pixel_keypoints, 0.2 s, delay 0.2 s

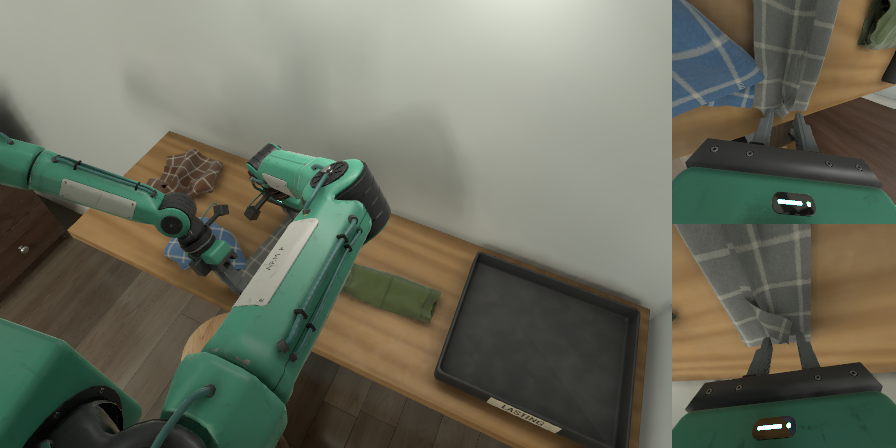R -91 -19 1132, 23 49 84, -84 -32 43, 36. L -215 135 1007, 48 73 48, 70 2 -72, 30. Base. Camera 927, 0 -60 -80

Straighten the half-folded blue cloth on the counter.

R442438492 L360521498400582498388578498 B500500500
